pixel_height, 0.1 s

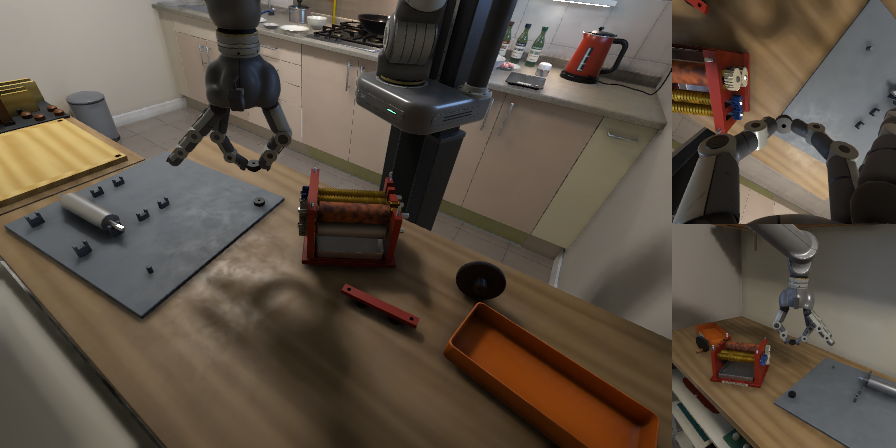R -133 296 522, 1 100 0, -100 1 -6, 17, tips 0 -22 175, 30 126 156, 0 19 177, -30 126 156. Base. Camera 480, 4 65 76, 100 -7 0

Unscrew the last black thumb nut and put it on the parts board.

R239166154500540501486t500527487i500500500m500460477r500502499 B500500500
